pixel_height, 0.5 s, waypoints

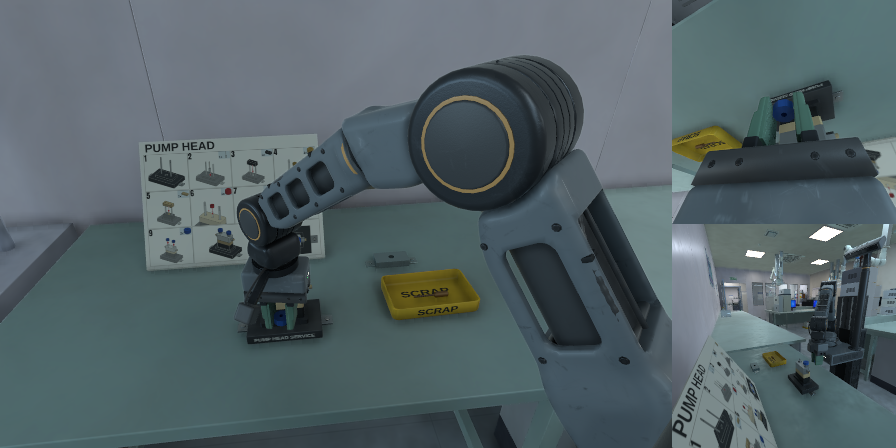R -100 444 480, -1 100 0, -100 -1 8, 24. Base. Camera 544, -1 49 87, 100 2 0

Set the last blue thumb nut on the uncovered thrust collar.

R283292131501381500476 B500500500
